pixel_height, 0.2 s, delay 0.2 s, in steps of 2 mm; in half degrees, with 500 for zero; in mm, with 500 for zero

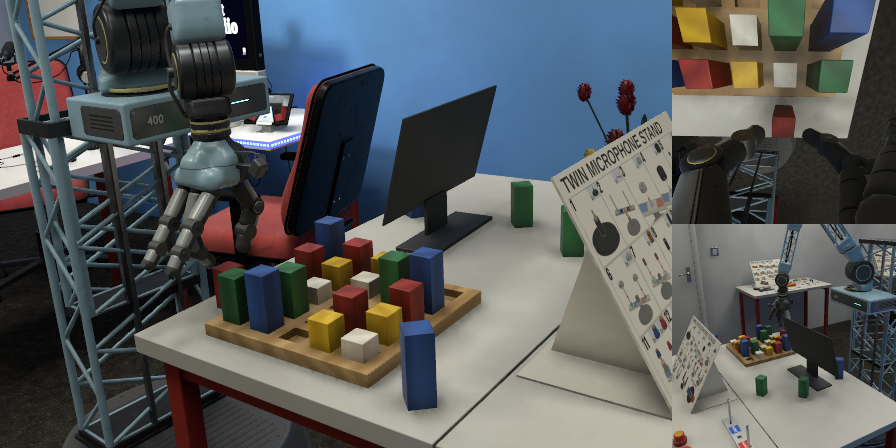R -203 400 1139, 0 100 -1, -64 0 -76, 50, tips 0 -38 175, 30 125 157, 0 36 178, -30 122 159. Camera 1302, -2 31 95, 100 7 0

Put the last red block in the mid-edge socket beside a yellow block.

R227262438500502500491t500504500i500501500m500495500r500503497
